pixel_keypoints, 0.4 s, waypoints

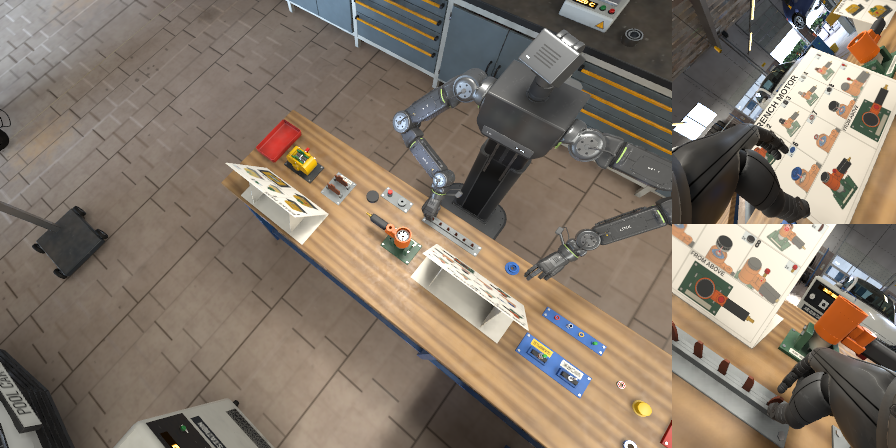R 431 -28 1572, 25 45 86, -64 74 -20, 7, tips 13 25 105, 13 53 106, 5 37 62, -9 34 55, -18 33 50. L 716 176 1277, -11 59 80, 88 -33 35, 58, tips 12 -4 105, 20 -74 106, 5 -75 106, -8 -34 56, -18 -33 50. Base. Camera 1548, -12 -35 -93

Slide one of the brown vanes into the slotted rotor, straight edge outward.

R595469501596487500594490502t500505500i501496500m500501500r500500500l500500500 L716546500704564501688578498t500500500i500500500m500500500r500500500l500500500 B500500500
